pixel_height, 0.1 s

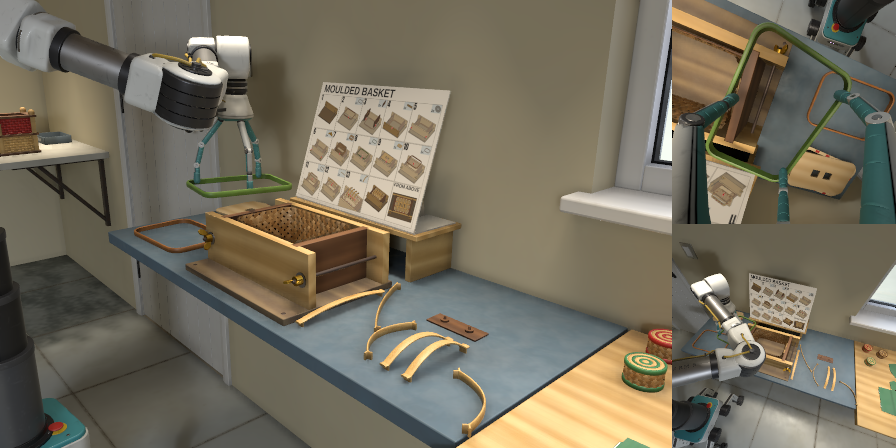R -241 301 1385, -3 100 1, -53 -2 85, 163, tips 0 -83 202, 79 44 199, -79 44 199. Base. Camera 483, 0 28 96, 100 0 0

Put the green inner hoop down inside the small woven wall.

R246182187497548501512t500472490i508520493m493519494 B500500500
